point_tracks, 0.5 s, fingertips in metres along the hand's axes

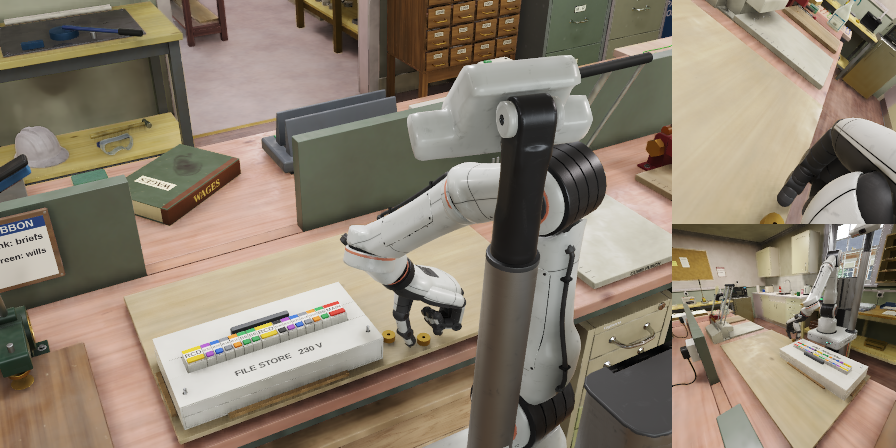R 174 213 1441, 3 85 53, 88 -27 38, 25, tips 22 34 176, 22 99 178, 9 62 105, -14 57 94, -30 56 85. Base. Camera 1009, -3 -84 -53
0: (426.1, 282.3, 1.377)
1: (414.1, 335.0, 1.432)
2: (433.2, 327.6, 1.449)
3 thumb: (0.022, 0.034, 0.176)
4 index: (0.022, 0.099, 0.178)
5 middle: (0.009, 0.062, 0.105)
6 ring: (-0.014, 0.057, 0.094)
7 little: (-0.030, 0.056, 0.085)
base: (0.000, 0.000, 0.000)

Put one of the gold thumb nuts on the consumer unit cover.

0: (425.8, 285.1, 1.381)
1: (415.3, 336.9, 1.438)
2: (431.1, 330.7, 1.452)
3 thumb: (0.021, 0.039, 0.176)
4 index: (0.021, 0.092, 0.178)
